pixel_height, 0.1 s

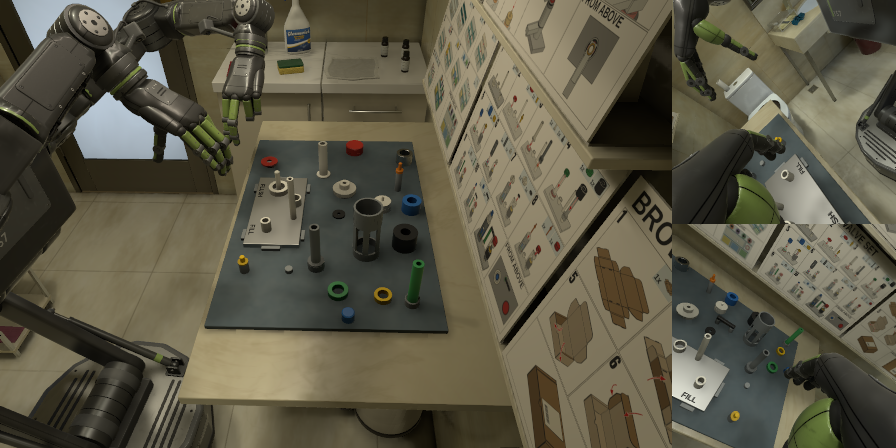R -239 401 609, 0 100 0, 99 0 -12, 96, tips 15 -12 123, 21 106 124, 4 106 125, -13 107 122, -28 104 102. L -202 466 837, 0 100 -1, 20 1 98, 96, tips 15 12 123, 24 -105 124, 6 -106 125, -10 -40 66, -21 -39 60. Base. Camera 674, 0 67 74, 100 0 0

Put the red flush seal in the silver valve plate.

R190160272502499499500 L242125201t500496501i500506501m500505500r500500500l500500500
